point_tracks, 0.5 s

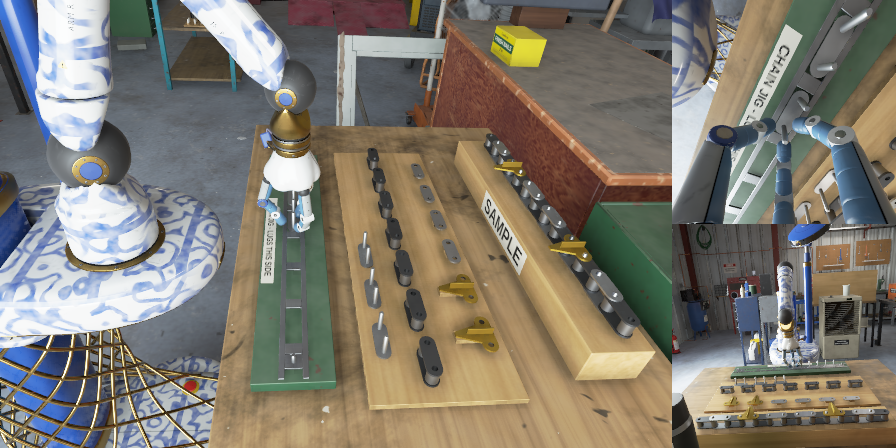R -77 -11 817, -5 73 68, 100 0 7, 23, tips 0 -20 146, 17 10 147, -17 10 146. Base. Camera 533, 5 -80 -60
0: (291.0, 162.2, 0.735)
1: (280.0, 216.9, 0.816)
2: (304.3, 217.0, 0.819)
3: (0.000, -0.020, 0.146)
4: (0.017, 0.010, 0.147)
5: (-0.017, 0.010, 0.146)
base: (0.000, 0.000, 0.000)

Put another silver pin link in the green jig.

0: (308.8, 149.5, 0.705)
1: (295.8, 208.6, 0.783)
2: (321.1, 208.6, 0.786)
3: (0.000, -0.019, 0.146)
4: (0.018, 0.010, 0.147)
